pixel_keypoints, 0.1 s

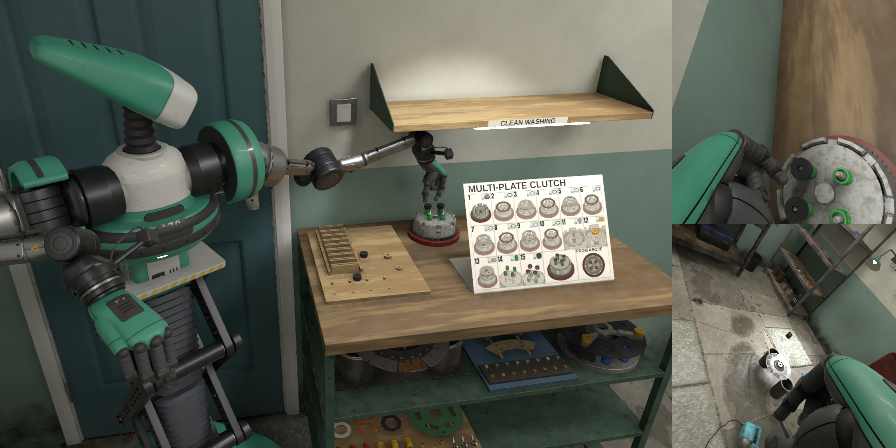R -250 219 740, 10 93 36, 80 14 -58, 5, tips 15 32 125, 16 61 126, 7 43 74, -10 40 66, -21 39 59. L 311 -86 1692, -17 93 32, -74 10 -67, 26, tips 15 -19 124, 15 -75 126, 6 -43 74, -10 -40 66, -21 -39 59. Base. Camera 801, 0 -90 -44

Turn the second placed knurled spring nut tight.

R304617501318722502331731499t500500500i501500500m500500500r500500500l500500500 L602407501t500500500i500500500m500500500r500500499l501500499 B500500500
